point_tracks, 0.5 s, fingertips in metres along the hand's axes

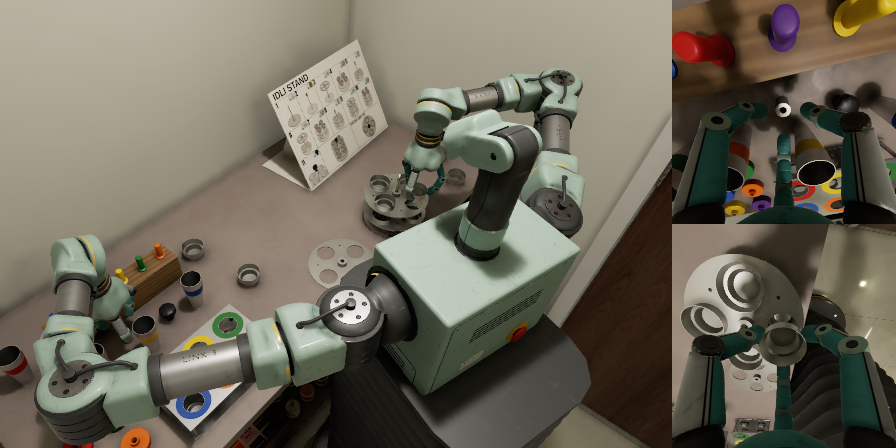R 207 -88 1252, -4 70 72, 47 64 -60, 48, tips 0 -33 146, 27 15 147, -29 16 146. L -451 207 1027, -5 61 79, 37 -72 59, 43, tips 0 30 147, 25 -15 146, -25 -15 146. Base. Camera 969, 4 -69 -72
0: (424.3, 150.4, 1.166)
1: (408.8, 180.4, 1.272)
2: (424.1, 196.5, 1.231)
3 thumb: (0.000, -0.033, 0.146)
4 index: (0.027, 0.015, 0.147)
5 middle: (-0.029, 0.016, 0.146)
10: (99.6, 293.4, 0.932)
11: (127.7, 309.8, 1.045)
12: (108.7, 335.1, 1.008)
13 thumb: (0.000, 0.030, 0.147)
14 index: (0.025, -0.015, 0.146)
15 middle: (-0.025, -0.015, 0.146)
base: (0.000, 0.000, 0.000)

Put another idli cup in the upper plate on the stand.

0: (421.6, 158.7, 1.185)
1: (408.2, 188.9, 1.287)
2: (420.0, 201.5, 1.256)
3 thumb: (0.000, -0.026, 0.145)
4 index: (0.017, 0.011, 0.144)
5 middle: (-0.019, 0.012, 0.143)
10: (99.6, 293.3, 0.932)
11: (127.7, 309.7, 1.045)
12: (108.7, 335.1, 1.008)
14 index: (0.025, -0.014, 0.147)
15 middle: (-0.026, -0.014, 0.147)
